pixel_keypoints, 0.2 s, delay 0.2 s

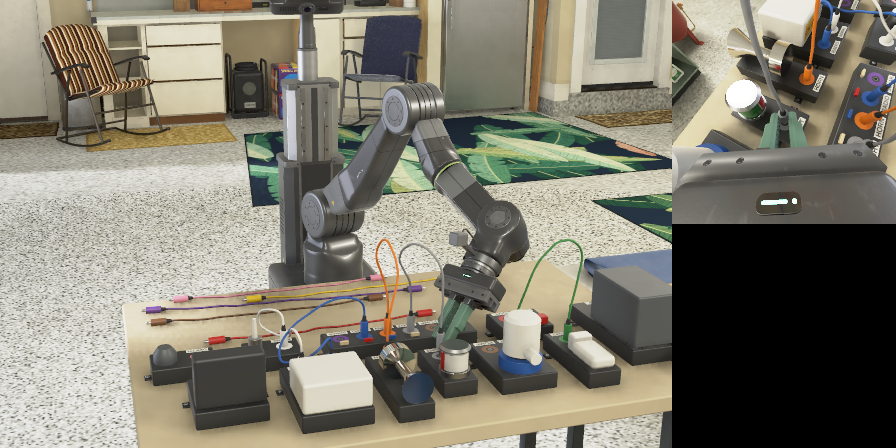R 185 190 1556, -49 83 -26, -71 -21 68, 13. Base. Camera 710, -1 -95 -30

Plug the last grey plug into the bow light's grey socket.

R638583502611673505602668499
